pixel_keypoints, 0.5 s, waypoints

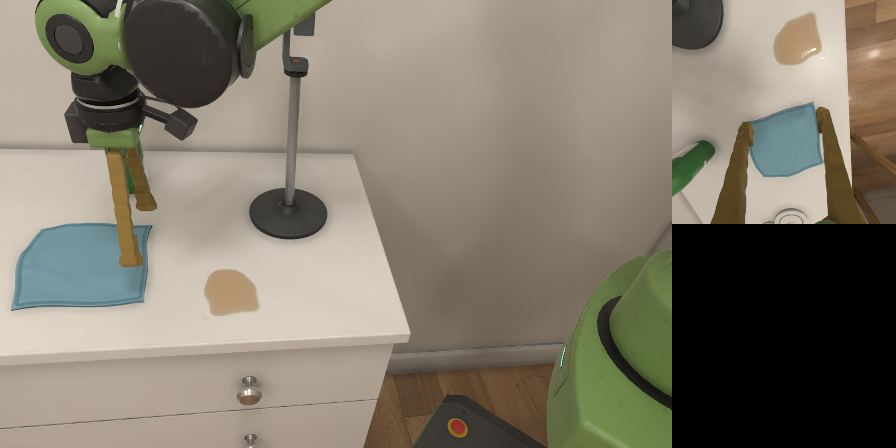R -256 6 614, -10 77 63, 14 64 -76, 96. Camera 491, 10 -77 -63

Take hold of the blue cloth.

R274409534297482527286568534
